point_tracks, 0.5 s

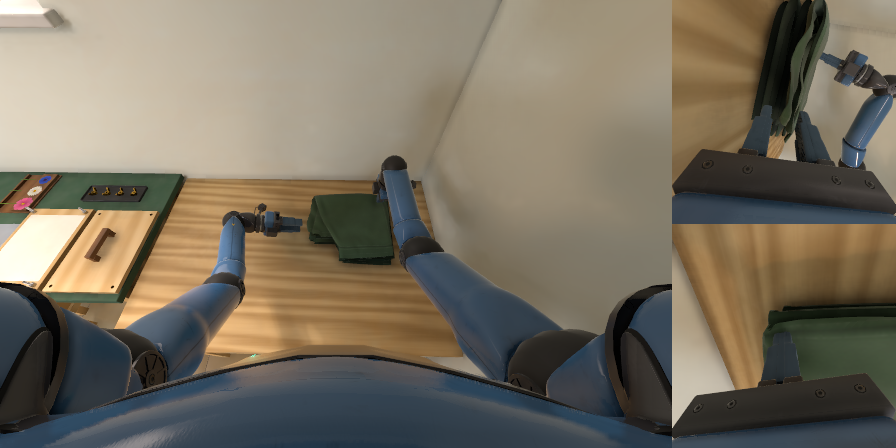R 180 -100 955, -2 35 94, 8 93 -35, 0. L -144 6 892, 94 6 34, 31 -55 -77, 32. Base. Head 0 57. Camera 1639, 0 -54 -84
0: (385.8, 183.1, 0.843)
1: (379.0, 196.0, 0.958)
2: (379.7, 200.4, 0.951)
10: (264.1, 222.7, 0.851)
11: (298.4, 220.7, 0.872)
12: (295.8, 228.2, 0.912)
base: (0.000, 0.000, 0.000)
head: (0.002, 1.001)

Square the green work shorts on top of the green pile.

0: (385.7, 183.5, 0.845)
1: (378.9, 196.4, 0.960)
2: (379.7, 200.9, 0.953)
10: (265.9, 222.4, 0.853)
11: (300.1, 220.6, 0.872)
12: (297.5, 228.1, 0.913)
